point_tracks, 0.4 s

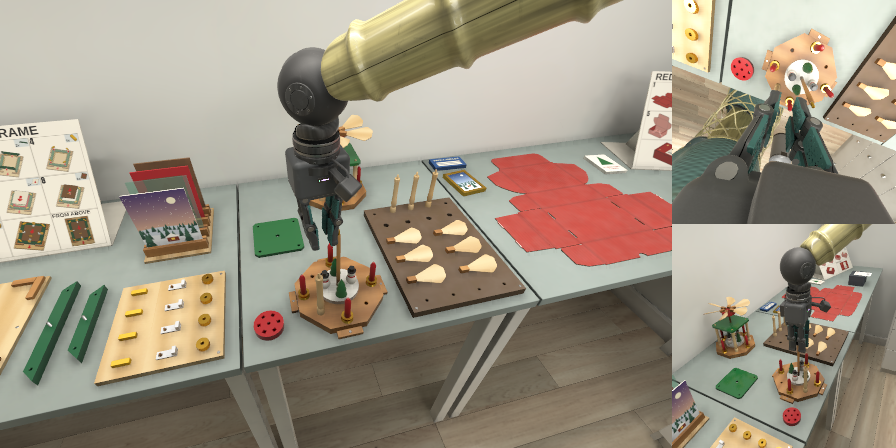R -26 11 544, 0 76 65, 94 -22 25, 19. Camera 574, 0 -75 -66
0: (316.7, 167.1, 0.465)
1: (308.3, 232.4, 0.539)
2: (330.6, 227.1, 0.549)

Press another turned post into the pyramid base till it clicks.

0: (352.7, 118.3, 0.515)
1: (340.5, 184.2, 0.588)
2: (360.4, 180.2, 0.598)
